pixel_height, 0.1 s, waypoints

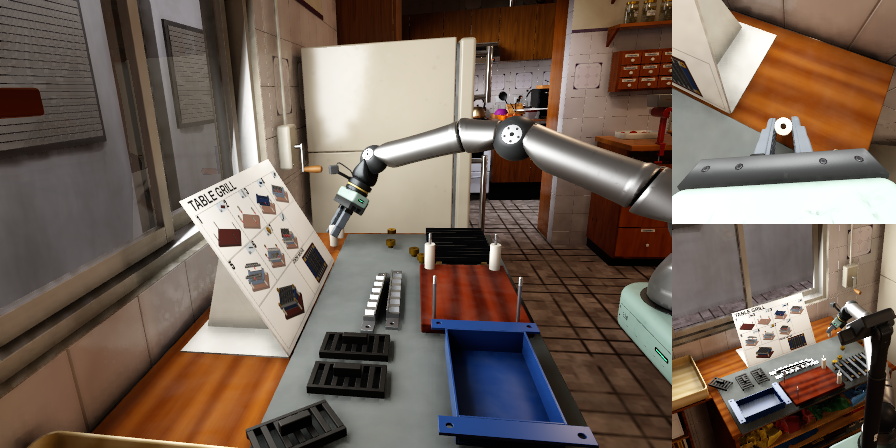R -24 360 1141, -54 82 -20, -35 0 94, 21. Base. Camera 410, -1 29 96, 100 5 0

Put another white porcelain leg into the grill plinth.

R332219082500500500492 B500500500
